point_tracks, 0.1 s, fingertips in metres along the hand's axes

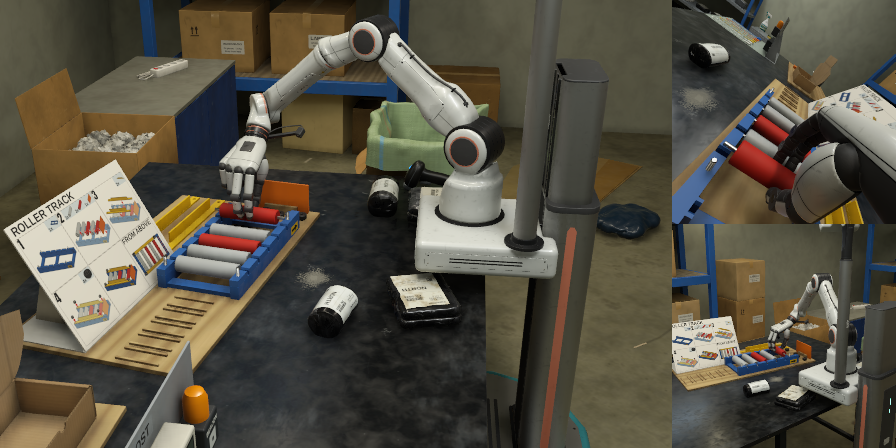R -230 -38 2182, -6 97 23, -29 20 -94, 33, tips 22 39 176, 34 94 178, 9 94 178, -15 61 79, -31 60 72. Base. Camera 977, 0 -91 -42
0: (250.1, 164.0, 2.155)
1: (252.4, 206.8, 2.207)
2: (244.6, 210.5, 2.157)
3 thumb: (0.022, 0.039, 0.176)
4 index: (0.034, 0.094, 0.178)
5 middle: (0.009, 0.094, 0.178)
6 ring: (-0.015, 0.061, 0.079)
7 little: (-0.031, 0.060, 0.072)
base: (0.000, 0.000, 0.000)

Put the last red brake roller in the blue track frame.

0: (250.3, 165.4, 2.157)
1: (251.5, 208.6, 2.202)
2: (245.8, 211.3, 2.166)
3 thumb: (0.024, 0.063, 0.169)
4 index: (0.033, 0.082, 0.175)
5 middle: (0.008, 0.082, 0.174)
6 ring: (-0.015, 0.062, 0.079)
